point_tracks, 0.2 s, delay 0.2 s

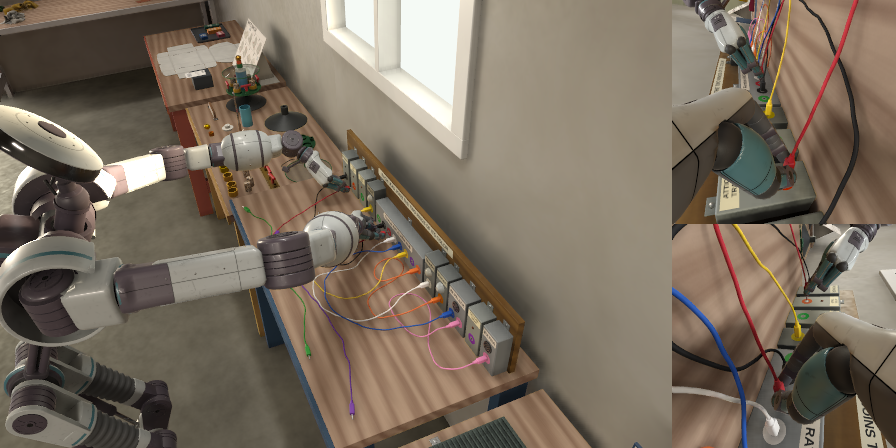R 143 28 1825, 77 28 57, -34 -58 74, 0, tips 22 44 153, 24 73 155, 9 55 79. L 29 -141 2058, 76 35 55, -33 -53 78, 0, tips 22 -45 153, 24 -73 156, 9 -55 79. Base. Camera 1194, -7 -79 -61
0: (350.5, 221.5, 1.756)
1: (378.8, 233.2, 1.817)
2: (376.4, 229.7, 1.832)
3: (0.022, 0.044, 0.153)
4: (0.024, 0.073, 0.155)
5: (0.009, 0.055, 0.079)
10: (317.9, 172.9, 1.992)
11: (341.7, 184.3, 2.066)
12: (343.5, 186.8, 2.051)
13: (0.022, -0.045, 0.153)
14: (0.024, -0.073, 0.156)
15: (0.009, -0.055, 0.079)
base: (0.000, 0.000, 0.000)

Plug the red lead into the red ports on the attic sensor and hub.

0: (351.9, 221.5, 1.758)
1: (380.1, 233.2, 1.819)
2: (377.7, 229.7, 1.834)
3: (0.023, 0.051, 0.151)
4: (0.025, 0.066, 0.153)
5: (0.009, 0.056, 0.079)
10: (320.1, 172.6, 1.996)
11: (343.6, 184.0, 2.070)
12: (345.5, 186.5, 2.054)
13: (0.024, -0.051, 0.151)
14: (0.025, -0.066, 0.154)
15: (0.009, -0.055, 0.080)
